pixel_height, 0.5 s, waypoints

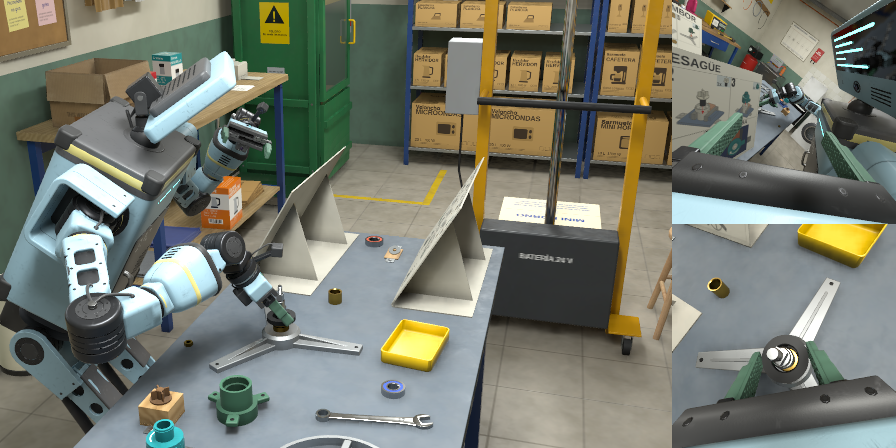R -121 778 1493, 53 81 24, 41 0 -91, 60. L -242 557 2030, 12 7 -99, -91 -40 -14, 110. Base. Camera 847, 0 36 93, 100 0 0

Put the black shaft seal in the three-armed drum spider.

R280322044500500500487 L246145290 B500500500
